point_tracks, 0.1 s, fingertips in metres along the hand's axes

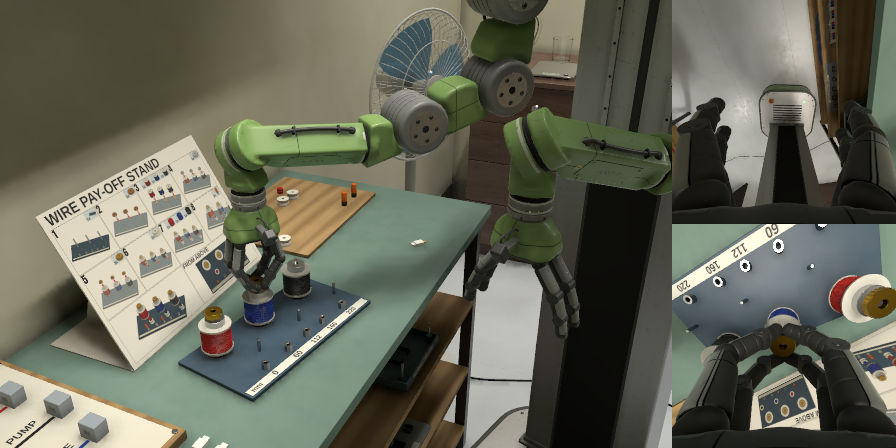R -144 101 1262, 2 89 45, -86 25 -45, 0, tips 19 -8 145, 18 7 145, -18 6 145, -18 -6 145. L 270 119 1035, 3 89 45, -74 -28 61, 126, tips 18 74 147, 18 -74 147, -18 -74 147, -18 74 147. Base. Camera 748, -3 -89 -45
0: (249.4, 219.3, 1.207)
1: (259.8, 277.7, 1.266)
2: (249.6, 280.9, 1.257)
3 thumb: (0.019, -0.008, 0.145)
4 index: (0.018, 0.007, 0.145)
5 middle: (-0.018, 0.006, 0.145)
6 ring: (-0.018, -0.006, 0.145)
10: (526.5, 231.6, 0.981)
11: (476.1, 287.5, 1.079)
12: (565.9, 322.6, 0.990)
13 thumb: (0.018, 0.074, 0.147)
14 index: (0.018, -0.074, 0.147)
15 middle: (-0.018, -0.074, 0.147)
16 ring: (-0.018, 0.074, 0.147)
base: (0.000, 0.000, 0.000)

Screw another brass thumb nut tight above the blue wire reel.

0: (250.4, 219.9, 1.208)
1: (261.6, 279.7, 1.262)
2: (250.2, 280.5, 1.261)
3 thumb: (0.018, -0.002, 0.142)
4 index: (0.018, -0.007, 0.139)
5 middle: (-0.018, -0.007, 0.139)
6 ring: (-0.018, 0.008, 0.139)
10: (527.2, 231.8, 0.981)
11: (476.6, 287.7, 1.079)
12: (566.5, 322.8, 0.990)
